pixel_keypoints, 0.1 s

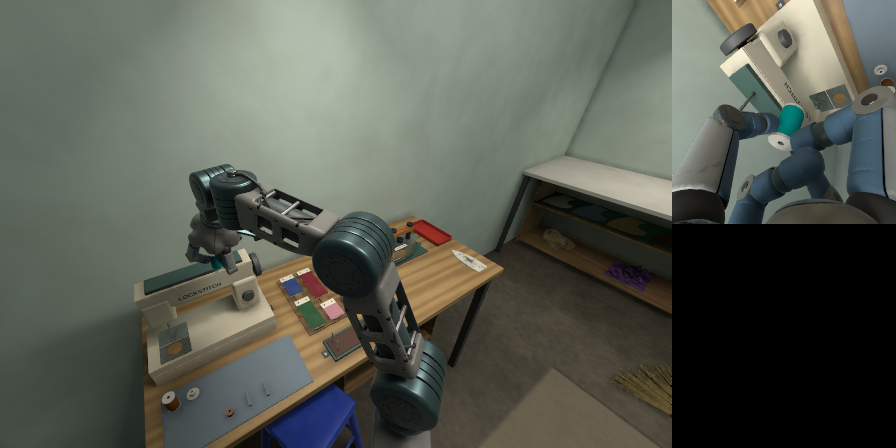R -308 77 686, -35 55 75, -70 38 -61, 23, tips 0 -21 157, 21 0 124, 0 21 159, 23 0 98. Base. Camera 805, 0 -84 -54

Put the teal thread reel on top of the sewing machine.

R380483570384519554374525568t500508496i500500501m500486493r500500500 B500500500
